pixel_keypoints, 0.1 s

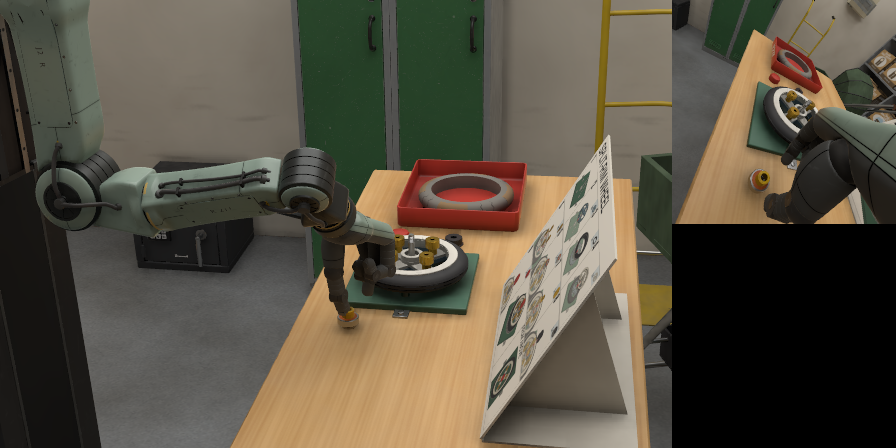R 29 105 1597, 5 91 41, 57 -36 74, 27, tips 19 24 149, 19 89 150, 8 52 89, -13 49 80. Camera 804, -5 -91 -41

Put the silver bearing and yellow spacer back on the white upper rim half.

R513497502507617501527596503t500500500i500499500m500500500r500500500
